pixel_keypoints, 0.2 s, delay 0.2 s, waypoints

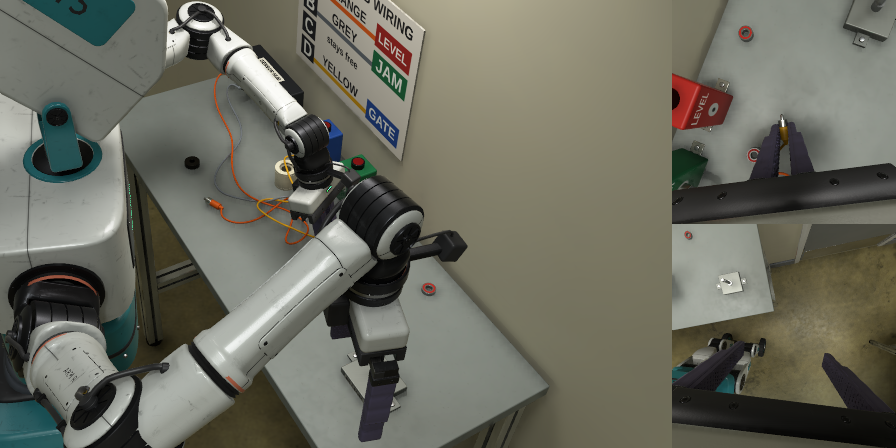R 22 175 943, -8 70 71, 22 71 -67, 128. L -10 50 1581, 15 78 61, -48 60 -64, 13. Base. Camera 2062, 8 -70 -71

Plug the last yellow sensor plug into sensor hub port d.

R529629500 L484454493491535496497524491 B500500500
